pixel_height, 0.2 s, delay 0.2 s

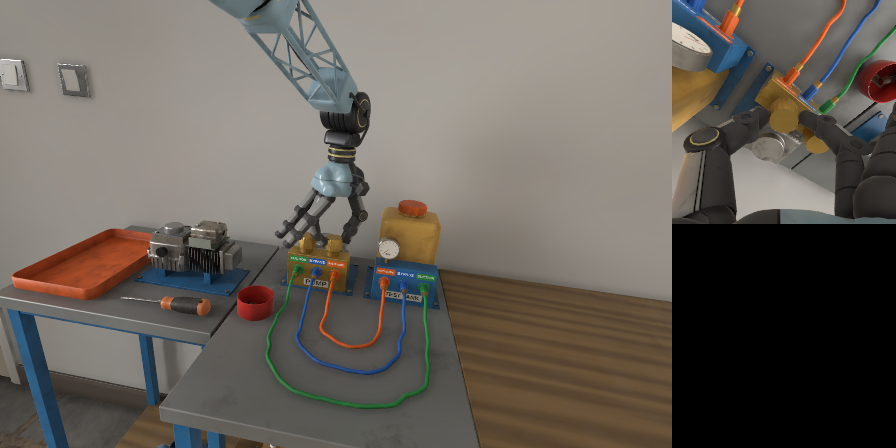R 22 317 758, 0 100 -1, -89 0 -46, 35, tips 0 -30 176, 30 124 157, 0 28 178, -30 121 160. Camera 457, 3 35 94, 100 -8 0

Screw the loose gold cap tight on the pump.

R333235140500574500482t500526489i500487510m500462483r500490508
